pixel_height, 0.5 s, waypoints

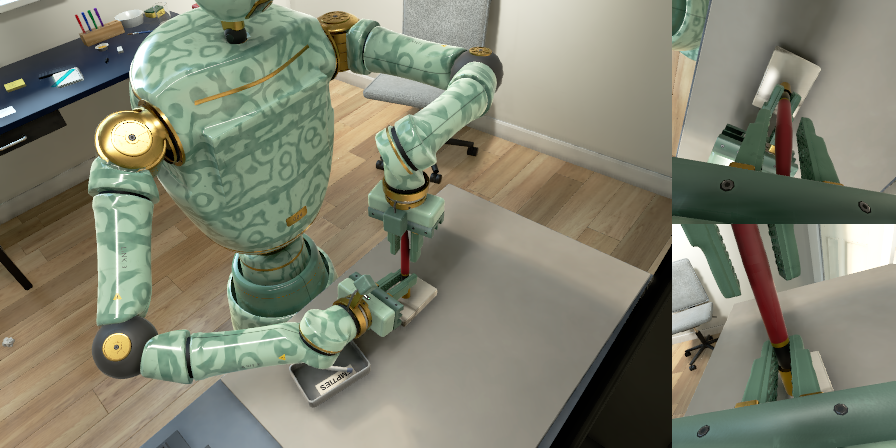R 53 665 554, 72 17 67, 68 1 -73, 13. L 53 591 553, -2 100 0, 84 1 -55, 27. Base. Camera 741, -8 68 73, 99 11 0

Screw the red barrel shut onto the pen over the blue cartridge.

R405277076500500500495 L405249151500513499482 B500500500
